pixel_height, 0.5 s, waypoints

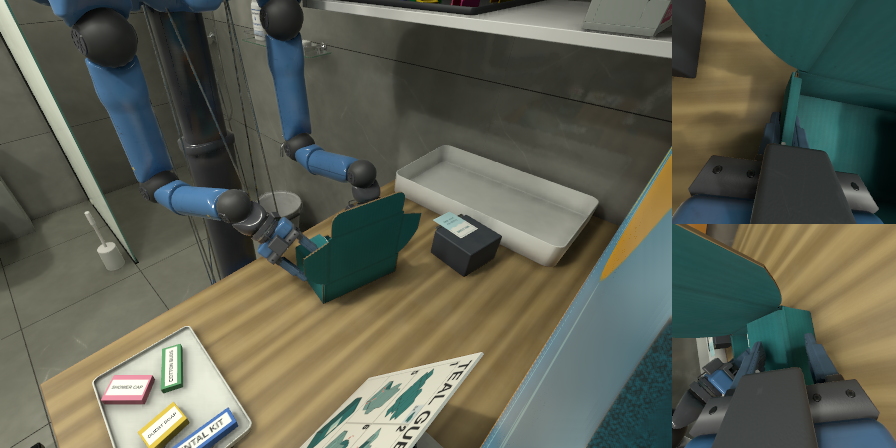R -61 588 589, 75 64 -19, -65 66 -37, 58. L 125 647 690, 27 85 -45, -86 0 -51, 15. Base. Camera 668, 0 62 79, 100 0 0

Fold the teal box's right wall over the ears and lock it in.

R316266070479500537493 L381255015499500500498 B500500500
